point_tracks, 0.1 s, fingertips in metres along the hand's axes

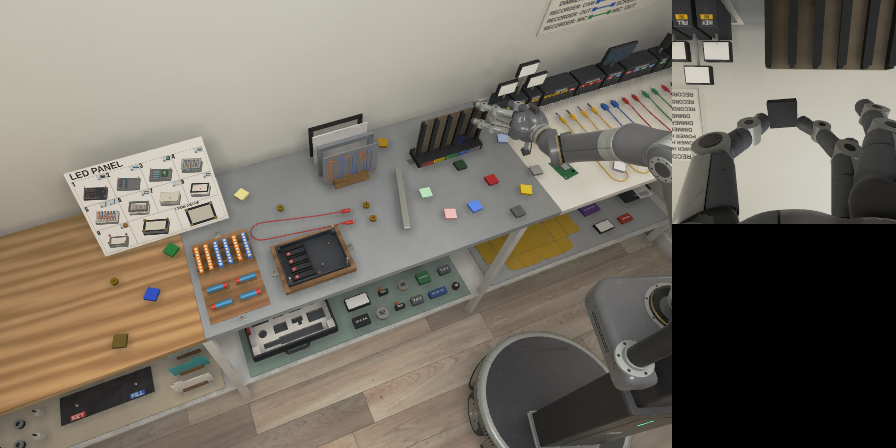R 547 -380 1483, -32 -61 72, -95 25 -20, 35, tips 0 -31 176, 30 100 173, 0 27 178, -30 100 173. Base. Camera 1334, 0 -54 -84
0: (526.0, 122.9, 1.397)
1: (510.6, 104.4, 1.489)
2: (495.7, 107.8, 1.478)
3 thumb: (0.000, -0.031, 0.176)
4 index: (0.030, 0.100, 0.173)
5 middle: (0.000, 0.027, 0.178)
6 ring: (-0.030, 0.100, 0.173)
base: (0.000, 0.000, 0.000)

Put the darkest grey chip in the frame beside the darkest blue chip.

0: (517.0, 125.0, 1.454)
1: (501.5, 102.5, 1.531)
2: (490.9, 105.3, 1.523)
3 thumb: (0.000, -0.025, 0.174)
5 middle: (0.000, 0.019, 0.176)
